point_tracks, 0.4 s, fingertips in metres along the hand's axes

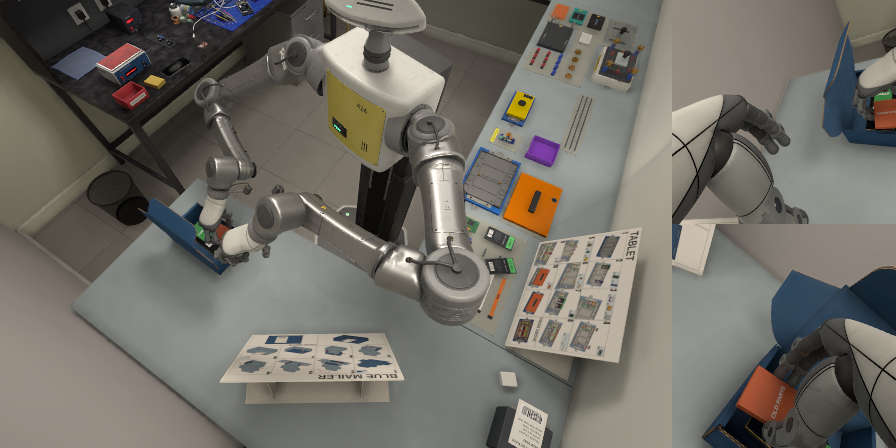R -373 30 1096, 0 50 87, -46 77 -44, 45, tips 13 18 134, 26 80 135, 7 80 135, -11 47 60. L -221 76 828, 0 48 88, 99 -12 7, 71, tips 12 -8 134, 26 -95 135, 7 -95 135, -11 -43 72. Base. Camera 1092, 0 -49 -87
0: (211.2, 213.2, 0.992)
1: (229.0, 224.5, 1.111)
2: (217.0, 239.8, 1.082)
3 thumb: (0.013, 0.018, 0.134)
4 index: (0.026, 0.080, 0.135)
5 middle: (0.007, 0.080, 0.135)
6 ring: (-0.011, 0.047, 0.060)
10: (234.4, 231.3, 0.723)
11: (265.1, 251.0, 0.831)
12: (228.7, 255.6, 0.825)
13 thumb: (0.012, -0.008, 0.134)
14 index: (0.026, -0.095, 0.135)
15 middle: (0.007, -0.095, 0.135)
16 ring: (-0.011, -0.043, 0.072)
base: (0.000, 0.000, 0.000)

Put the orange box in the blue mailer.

0: (202.9, 221.6, 1.045)
1: (219.8, 233.4, 1.160)
2: (209.5, 244.1, 1.139)
3 thumb: (0.011, 0.027, 0.132)
4 index: (0.026, 0.075, 0.135)
5 middle: (0.007, 0.076, 0.134)
10: (234.2, 231.1, 0.723)
11: (265.0, 250.9, 0.831)
12: (228.5, 255.5, 0.824)
13 thumb: (0.011, -0.008, 0.134)
14 index: (0.026, -0.094, 0.135)
15 middle: (0.007, -0.094, 0.135)
